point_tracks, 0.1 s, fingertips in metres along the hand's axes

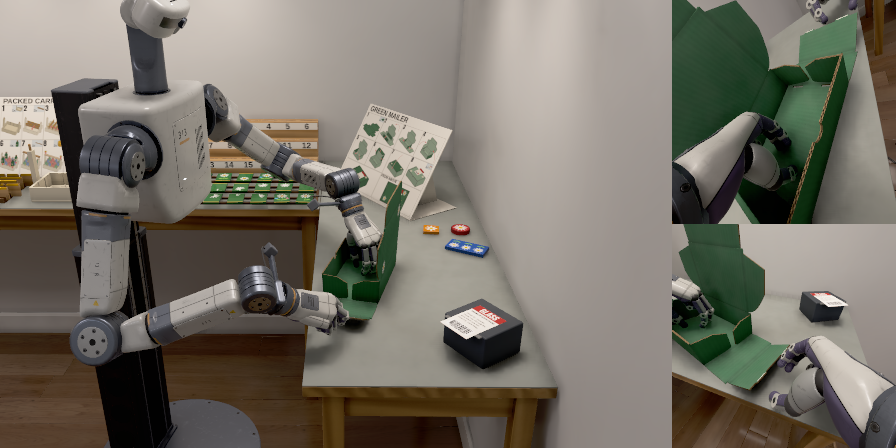R -28 209 1397, 10 54 83, 99 -10 -6, 39, tips 15 20 124, 23 74 126, 7 74 125, -10 40 67, -21 39 60. L 66 110 1667, 3 89 45, -55 -37 75, 30, tips 15 -24 124, 24 -68 125, 6 -70 125, -10 -40 67, -22 -39 60. Base. Camera 1594, 0 -91 -40
0: (315.0, 294.2, 1.297)
1: (308.6, 320.2, 1.399)
2: (335.4, 317.9, 1.396)
3 thumb: (0.015, 0.020, 0.124)
4 index: (0.023, 0.074, 0.126)
5 middle: (0.007, 0.074, 0.125)
6 ring: (-0.010, 0.040, 0.067)
7 little: (-0.021, 0.039, 0.060)
10: (360.0, 224.3, 1.613)
11: (355.0, 261.6, 1.686)
12: (366.2, 269.6, 1.648)
13 thumb: (0.015, -0.024, 0.124)
14 index: (0.024, -0.068, 0.125)
15 middle: (0.006, -0.070, 0.125)
16 ring: (-0.010, -0.040, 0.067)
17 little: (-0.022, -0.039, 0.060)
base: (0.000, 0.000, 0.000)

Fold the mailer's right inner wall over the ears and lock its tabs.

0: (316.4, 298.7, 1.305)
1: (310.1, 325.6, 1.405)
2: (336.9, 323.3, 1.402)
4 index: (0.023, 0.075, 0.125)
6 ring: (-0.010, 0.039, 0.066)
10: (360.6, 231.3, 1.618)
11: (353.2, 265.8, 1.700)
12: (367.7, 277.1, 1.652)
13 thumb: (0.015, -0.024, 0.125)
14 index: (0.027, -0.098, 0.126)
15 middle: (0.006, -0.070, 0.126)
16 ring: (-0.010, -0.040, 0.066)
17 little: (-0.021, -0.039, 0.060)
